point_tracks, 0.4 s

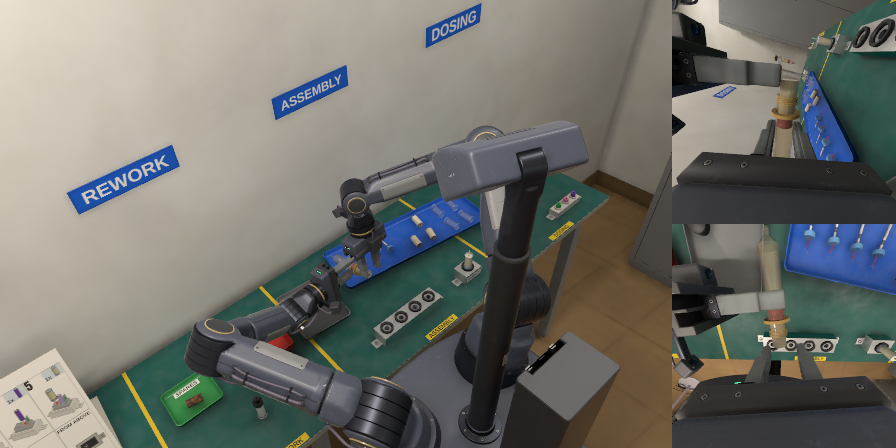R 89 113 1352, 20 79 57, 70 -53 49, 36. L 42 111 1409, 69 -52 49, 20 80 57, 24. Base. Camera 1985, -10 -73 -67
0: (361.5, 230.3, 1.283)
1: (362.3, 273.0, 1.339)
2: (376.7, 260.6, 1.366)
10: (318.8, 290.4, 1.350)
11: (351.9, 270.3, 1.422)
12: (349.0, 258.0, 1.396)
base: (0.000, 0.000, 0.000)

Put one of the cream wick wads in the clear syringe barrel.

0: (371.9, 209.5, 1.330)
1: (370.1, 250.7, 1.389)
2: (385.2, 240.0, 1.413)
10: (318.8, 290.3, 1.350)
11: (351.6, 269.2, 1.420)
12: (349.2, 259.1, 1.399)
